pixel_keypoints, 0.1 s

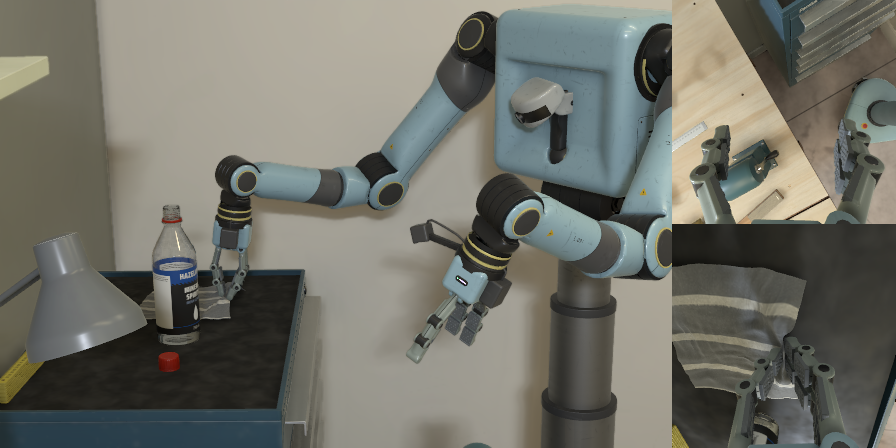R -209 130 2140, -12 95 28, 99 13 -4, 3. L 135 168 1519, -37 83 41, 56 -15 82, 104. Camera 732, -2 -96 -27

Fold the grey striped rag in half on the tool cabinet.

R393500498382588498397590498 L635576500619667500575700500
